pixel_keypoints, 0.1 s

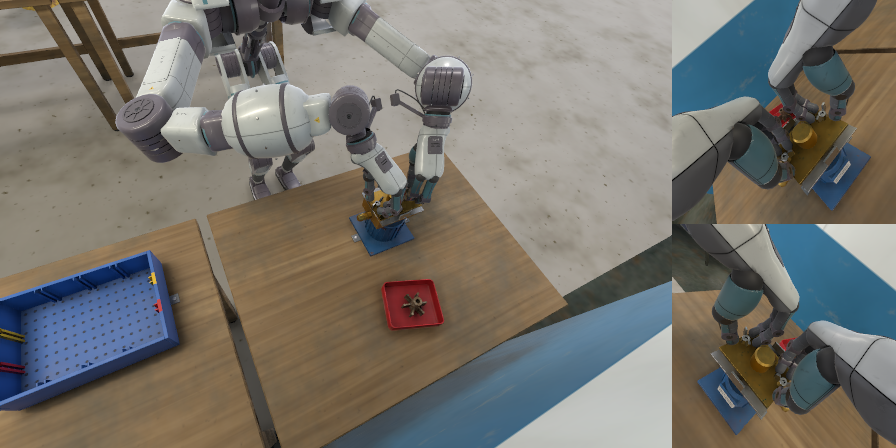R 106 -56 809, -9 51 85, 73 61 -29, 23, tips 21 34 153, 34 78 154, 9 78 153. L 200 -91 840, -9 52 85, -6 -85 52, 22, tips 21 -35 153, 34 -78 155, 9 -78 154. Base. Camera 823, 10 -51 -85

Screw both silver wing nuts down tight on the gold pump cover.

R552419499533457501549474498t500500500i500503500m500503501 L590399500573435502576458497t500501500i500495500m500496500 B500500500
